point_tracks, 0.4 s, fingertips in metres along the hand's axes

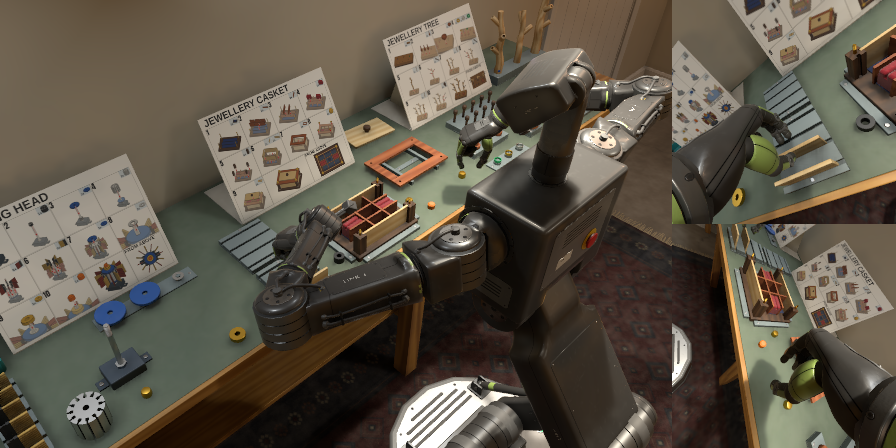R 363 -162 1669, -1 74 67, -100 1 -2, 18, tips 15 24 124, 16 70 126, 6 43 74, -10 40 66, -22 39 59. L -88 90 1462, 2 74 67, 71 46 -53, 21, tips 15 -30 124, 23 -67 125, 6 -65 125, -10 -40 66, -22 -39 59. Base. Camera 1125, -1 -75 -67
0: (476.9, 125.5, 1.588)
1: (476.8, 163.0, 1.670)
2: (462.7, 163.2, 1.669)
3 thumb: (0.015, 0.024, 0.124)
4 index: (0.016, 0.070, 0.126)
5 middle: (0.006, 0.043, 0.074)
6 ring: (-0.010, 0.040, 0.066)
7 little: (-0.022, 0.039, 0.059)
10: (294.6, 223.4, 1.382)
11: (303.9, 265.4, 1.451)
12: (292.0, 256.7, 1.473)
13 thumb: (0.015, -0.030, 0.124)
14 index: (0.023, -0.067, 0.125)
15 middle: (0.006, -0.065, 0.125)
16 ring: (-0.010, -0.040, 0.066)
17 little: (-0.022, -0.039, 0.059)
base: (0.000, 0.000, 0.000)

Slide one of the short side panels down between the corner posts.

0: (476.8, 125.5, 1.589)
1: (476.7, 163.0, 1.670)
2: (462.7, 163.2, 1.669)
5 middle: (0.006, 0.044, 0.074)
6 ring: (-0.010, 0.041, 0.066)
7 little: (-0.021, 0.039, 0.059)
10: (295.2, 230.4, 1.397)
11: (302.7, 270.4, 1.469)
12: (294.3, 264.2, 1.485)
13 thumb: (0.015, -0.036, 0.124)
14 index: (0.023, -0.062, 0.125)
15 middle: (0.006, -0.059, 0.125)
16 ring: (-0.010, -0.041, 0.065)
17 little: (-0.021, -0.039, 0.059)
